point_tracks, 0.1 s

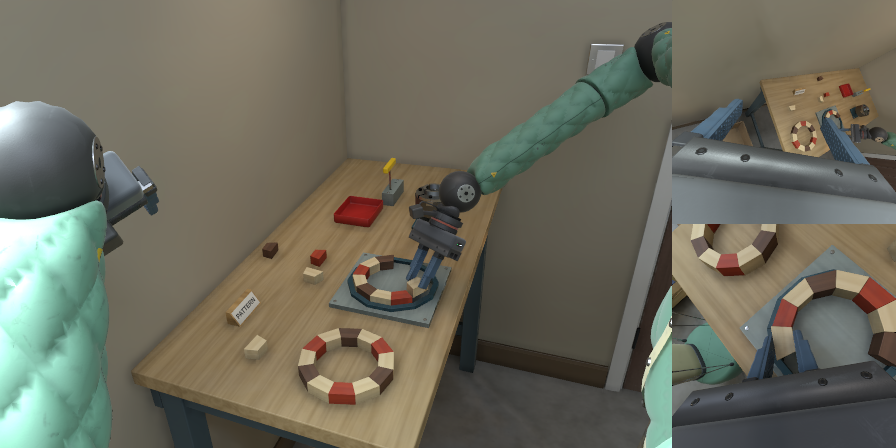R 177 120 1153, -41 91 9, -61 -35 71, 27. L -253 12 572, -21 26 94, 76 -57 32, 110. Base. Camera 1539, -5 -88 -47
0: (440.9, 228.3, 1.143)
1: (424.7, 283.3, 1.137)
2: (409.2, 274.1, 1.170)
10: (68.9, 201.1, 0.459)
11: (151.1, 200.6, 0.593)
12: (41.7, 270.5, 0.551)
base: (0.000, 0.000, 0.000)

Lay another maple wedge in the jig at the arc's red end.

0: (440.4, 234.3, 1.147)
1: (419.8, 286.3, 1.151)
2: (413.1, 282.3, 1.165)
10: (68.6, 201.2, 0.459)
11: (150.9, 200.6, 0.593)
12: (41.6, 270.6, 0.551)
